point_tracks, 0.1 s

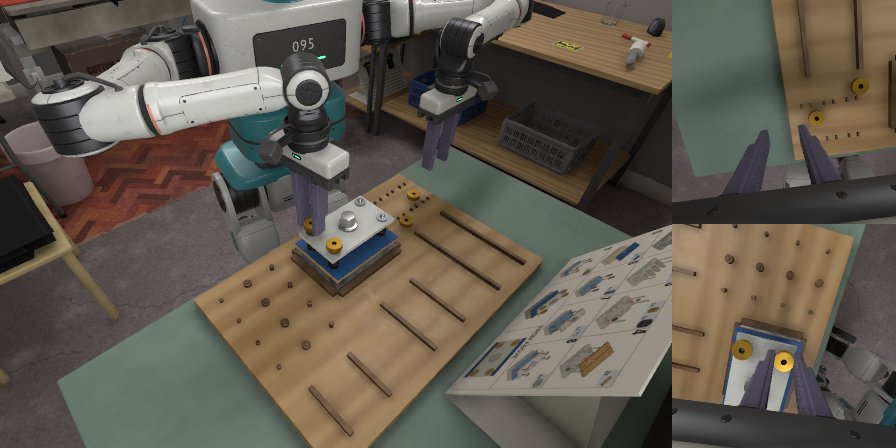R -44 -3 718, -1 72 69, -75 -46 47, 26. L 222 -145 902, -1 72 69, -74 46 -50, 42. Base. Camera 619, 1 -72 -69
0: (307.8, 165.9, 0.635)
1: (319.5, 227.4, 0.707)
2: (301.0, 215.6, 0.729)
10: (445.0, 108.7, 0.819)
11: (425.5, 163.4, 0.887)
12: (442.6, 152.9, 0.918)
base: (0.000, 0.000, 0.000)

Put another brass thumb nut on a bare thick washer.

0: (307.9, 165.9, 0.636)
1: (315.3, 228.9, 0.705)
2: (305.2, 214.2, 0.732)
10: (444.9, 108.6, 0.820)
11: (425.4, 163.3, 0.887)
12: (442.5, 152.7, 0.918)
